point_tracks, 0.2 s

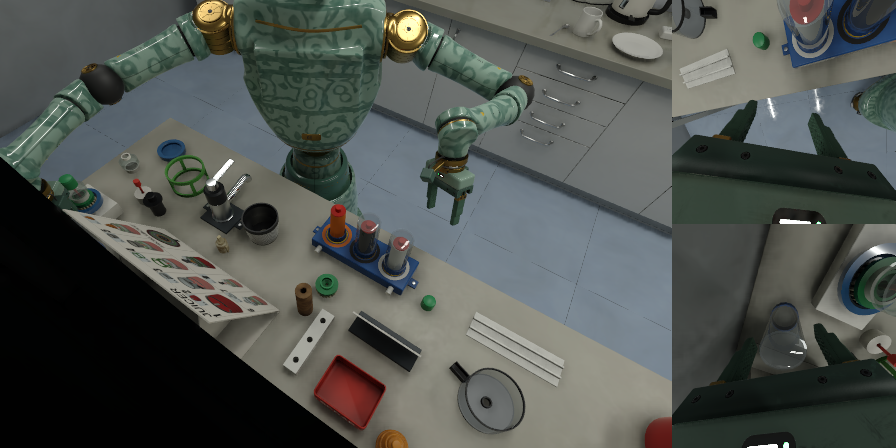R -657 15 921, -1 59 81, -7 -81 58, 80. L 259 -31 905, 3 80 59, -49 -51 71, 72. Base. Camera 898, 3 -57 -82
0: (37.8, 197.9, 0.824)
1: (61.5, 246.2, 0.892)
2: (75.7, 213.0, 0.951)
10: (448.9, 166.0, 0.833)
11: (429.0, 201.4, 0.938)
12: (455.3, 219.8, 0.872)
base: (0.000, 0.000, 0.000)

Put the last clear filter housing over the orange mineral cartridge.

0: (40.8, 200.9, 0.833)
1: (63.9, 248.6, 0.900)
2: (77.8, 215.6, 0.959)
10: (449.0, 166.0, 0.833)
11: (429.0, 201.4, 0.938)
12: (455.3, 219.8, 0.872)
